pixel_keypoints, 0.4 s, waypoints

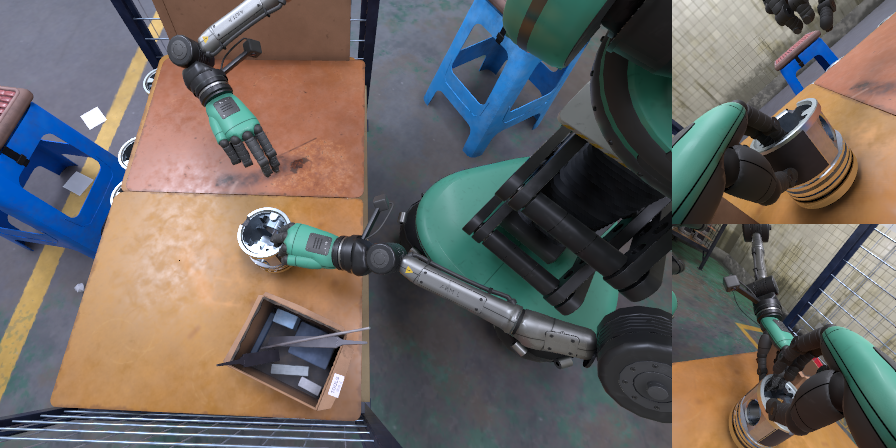R -132 -113 639, 30 71 64, 47 48 -74, 27, tips 15 26 124, 24 68 125, 6 68 125, -10 40 66, -21 39 60. L -92 42 678, -46 21 86, 85 38 36, 9, tips 13 -34 124, 24 -58 124, 7 -58 126, -9 -40 59, -21 -40 53. Camera 1092, -1 -37 -93

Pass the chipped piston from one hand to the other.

R400320499426402503435416496t500500500i500500500m500500500r500500500l500500500 L488522436467534448458526453t506472488i498510497m498514491r499499498l500499498
